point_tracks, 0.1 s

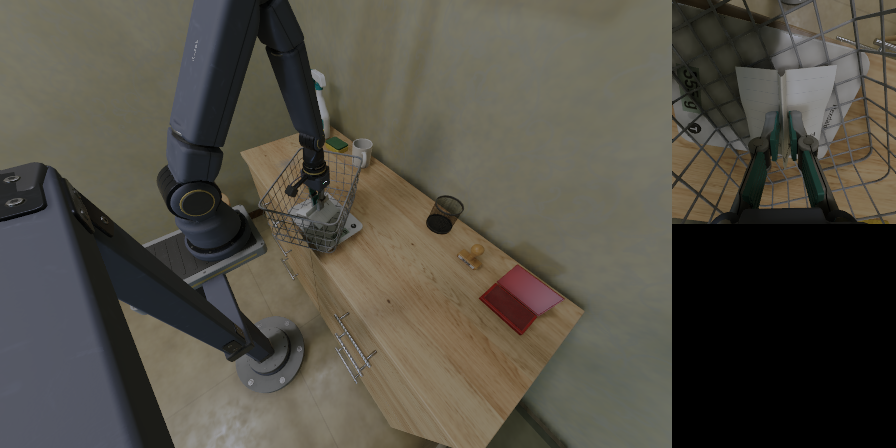R -59 -64 722, 0 64 77, -80 -47 38, 10. Camera 582, 0 -64 -77
0: (314.1, 173.1, 0.629)
1: (320.2, 205.2, 0.716)
2: (313.1, 201.2, 0.728)

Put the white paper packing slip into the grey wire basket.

0: (314.1, 173.1, 0.629)
1: (323.9, 207.3, 0.711)
2: (309.7, 199.2, 0.733)
